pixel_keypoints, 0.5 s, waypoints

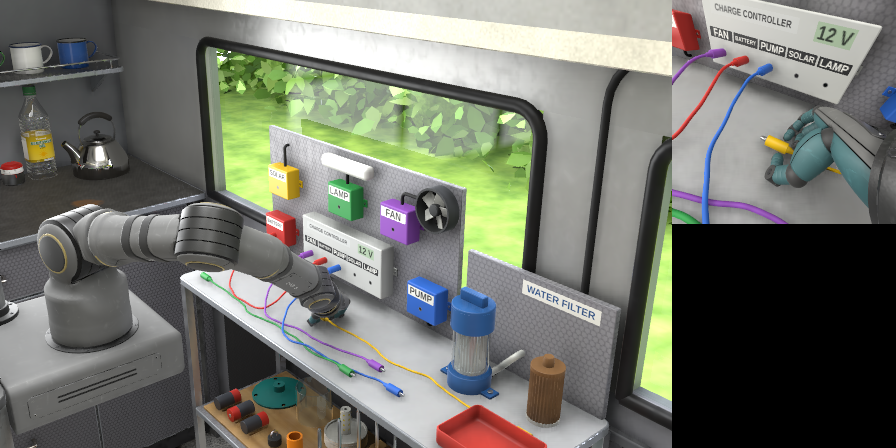R -25 195 1542, -33 63 70, 78 -24 58, 13, tips 14 21 90, 14 58 91, 6 36 62. Base. Camera 747, -1 -93 -37

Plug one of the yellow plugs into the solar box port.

R507591500482644502491638498t500505500i500493500m500500500 B500500500
